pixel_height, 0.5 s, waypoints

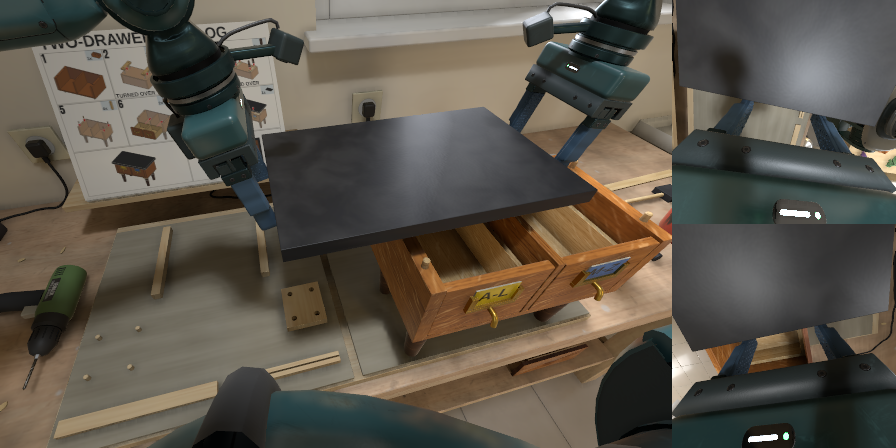R 272 236 379, -19 98 -4, -24 0 97, 80. L -87 236 288, 24 97 5, 25 -1 -97, 80. Base. Head -14 45. Camera 540, 0 71 71, 100 0 0

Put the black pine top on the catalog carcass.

R620166298499499501499 L362210300501501498499 B500500500 E500500
